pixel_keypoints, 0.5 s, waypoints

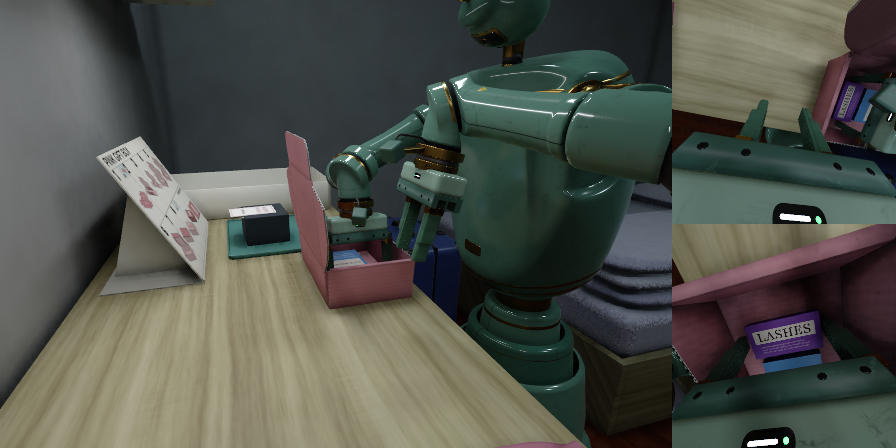R 46 103 778, 6 98 17, -97 10 -24, 104. L 114 35 598, -23 94 24, -28 -30 91, 44. Base. Camera 355, -1 -95 -30

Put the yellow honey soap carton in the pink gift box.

R518419477552507476488517478
